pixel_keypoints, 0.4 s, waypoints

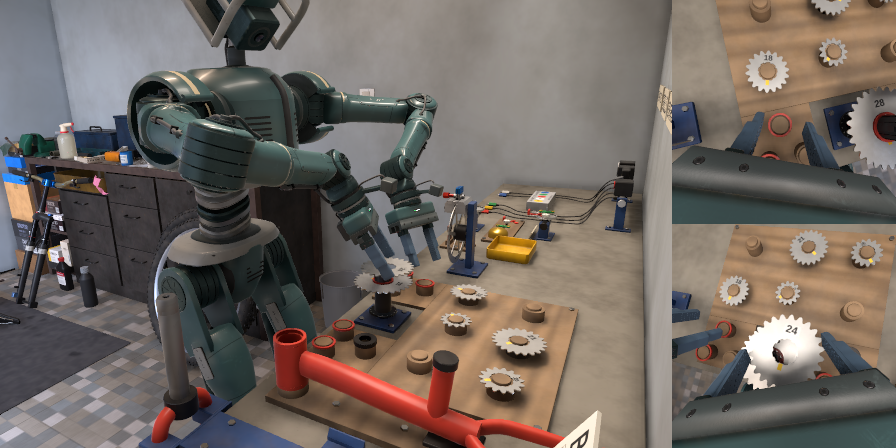R 99 73 929, 53 83 19, -12 30 -95, 99. L 198 77 1074, 29 95 -12, -83 19 -53, 54. Base. Camera 469, -3 -96 -28

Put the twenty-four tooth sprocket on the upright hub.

R514476529543536529547566538 L572479503576560504600549504 B500500500
